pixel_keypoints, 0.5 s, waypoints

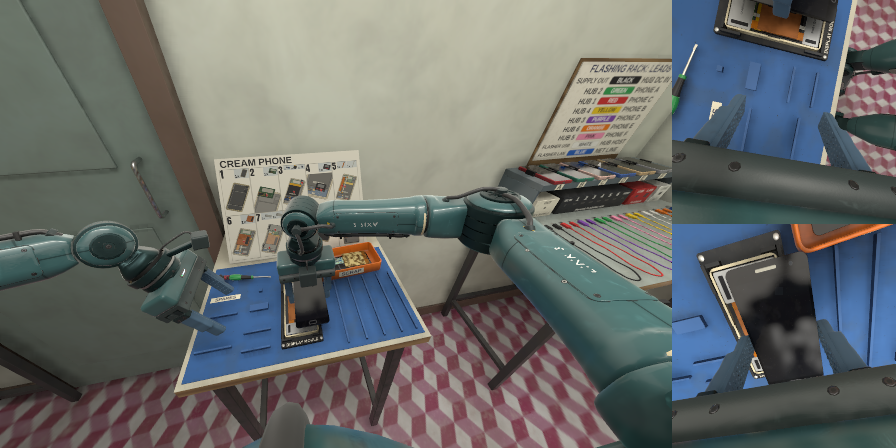R -61 159 510, 0 82 57, 98 -11 16, 69. L -224 163 440, 48 65 58, 20 57 -80, 80. Base. Camera 477, 0 -82 -58

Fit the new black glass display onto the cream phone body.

R457555523445614521480606519 L329575499
